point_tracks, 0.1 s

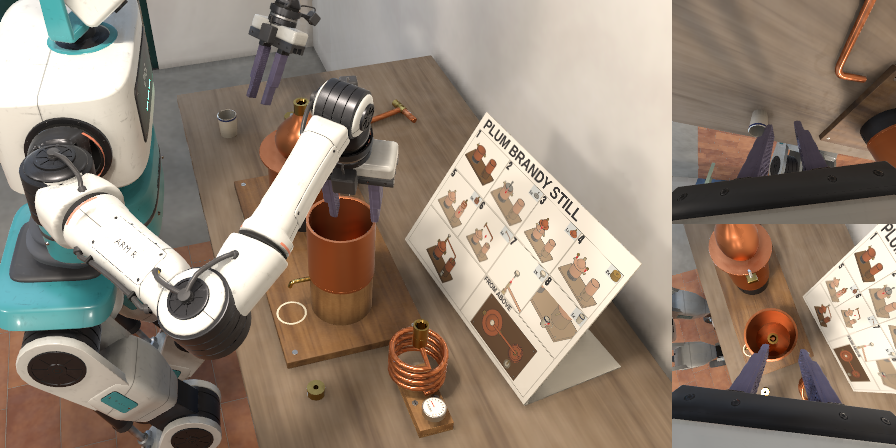R 29 -22 1172, 8 46 88, 98 13 -16, 52. L -171 -288 1724, -32 89 32, 74 44 -50, 35. Base. Camera 1053, -1 -74 -67
0: (349.1, 166.7, 1.066)
1: (331.0, 205.4, 1.177)
2: (377.2, 211.3, 1.166)
10: (274.5, 43.1, 1.686)
11: (267.3, 99.3, 1.710)
12: (250.1, 90.4, 1.738)
base: (0.000, 0.000, 0.000)

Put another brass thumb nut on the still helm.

0: (349.0, 166.5, 1.066)
1: (330.9, 205.3, 1.178)
2: (377.1, 211.3, 1.166)
10: (274.3, 43.1, 1.686)
11: (267.2, 99.3, 1.710)
12: (250.1, 90.4, 1.738)
base: (0.000, 0.000, -0.110)
